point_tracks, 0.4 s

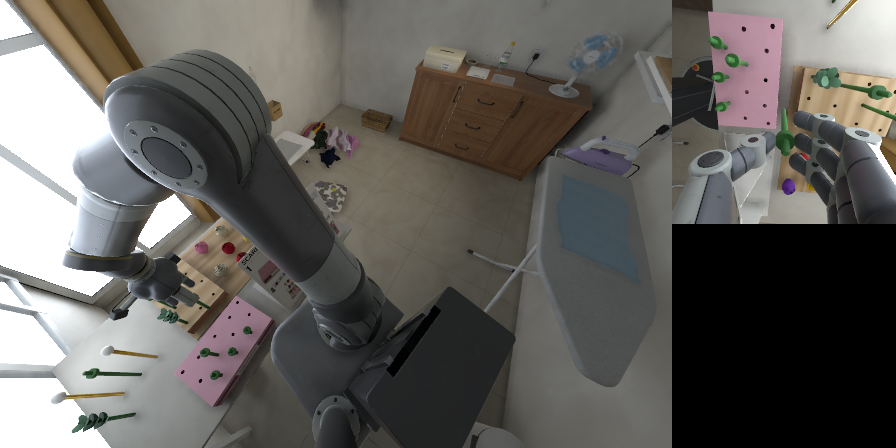R -431 203 641, -1 57 82, -89 -38 26, 21, tips 0 -22 176, 30 19 177, 0 22 178, -30 18 177. Base. Camera 1696, 0 -57 -82
0: (157.3, 278.9, 0.542)
1: (189.6, 297.3, 0.636)
2: (179.5, 290.7, 0.646)
3: (0.000, -0.022, 0.176)
4: (0.030, 0.019, 0.177)
5: (0.000, 0.022, 0.178)
6: (-0.030, 0.018, 0.177)
base: (0.000, 0.000, 0.000)

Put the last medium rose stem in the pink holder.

0: (179.8, 305.3, 0.528)
1: (207.7, 318.9, 0.624)
2: (201.0, 314.5, 0.630)
3: (0.000, -0.019, 0.175)
5: (0.000, 0.017, 0.177)
